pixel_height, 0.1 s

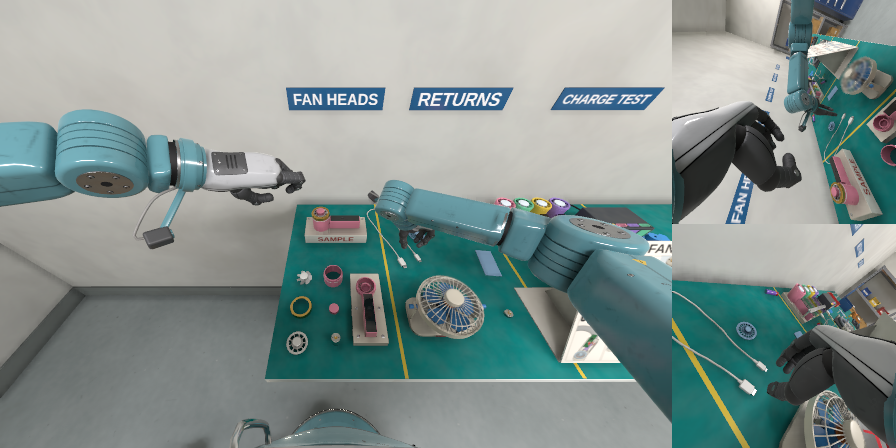R 214 493 406, 0 100 1, 94 0 34, 27, tips 15 26 124, 21 68 126, 4 67 125. L -97 251 319, 22 82 53, -94 33 -12, 13, tips 17 -27 107, 17 -67 108, 7 -43 74. Base. Head 0 46. Camera 603, 0 72 70, 100 0 0

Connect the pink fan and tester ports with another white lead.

R408250075499502500501t500499500i500500500m500501500 L281193352500500500499t500500500i499500500m500500500
